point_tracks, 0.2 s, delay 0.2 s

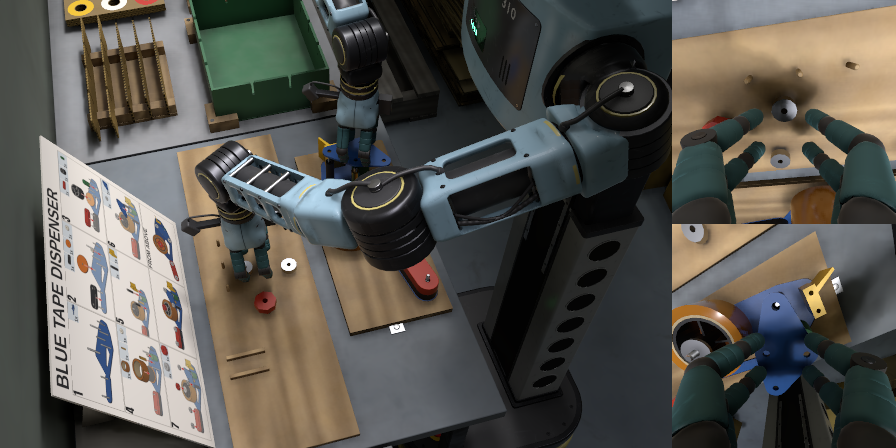R 38 -132 1307, 1 61 79, 20 -78 59, 36, tips 19 -25 131, 19 27 131, -19 27 131, -19 -26 131. L -132 58 1247, 10 60 80, -13 -79 60, 38, tips 19 27 131, 19 -27 131, -19 -27 131, -19 27 131. Base. Camera 1063, -1 -61 -79
0: (358.0, 93.8, 1.212)
1: (354.1, 157.9, 1.290)
2: (360.0, 134.3, 1.323)
3: (0.019, -0.025, 0.131)
4: (0.019, 0.027, 0.131)
5: (-0.019, 0.027, 0.131)
6: (-0.019, -0.026, 0.131)
10: (239.7, 214.2, 1.151)
11: (253.0, 244.5, 1.265)
12: (255.1, 273.5, 1.230)
13: (0.019, 0.027, 0.131)
14: (0.019, -0.027, 0.131)
15: (-0.019, -0.027, 0.131)
16: (-0.019, 0.027, 0.131)
base: (0.000, 0.000, 0.000)

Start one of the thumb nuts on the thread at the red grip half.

0: (357.8, 97.5, 1.218)
1: (354.7, 157.9, 1.301)
2: (359.0, 140.6, 1.325)
3: (0.019, -0.012, 0.127)
4: (0.019, 0.006, 0.125)
5: (-0.019, 0.006, 0.125)
6: (-0.019, -0.006, 0.125)
10: (240.8, 219.4, 1.162)
11: (253.6, 248.9, 1.275)
12: (256.1, 277.8, 1.240)
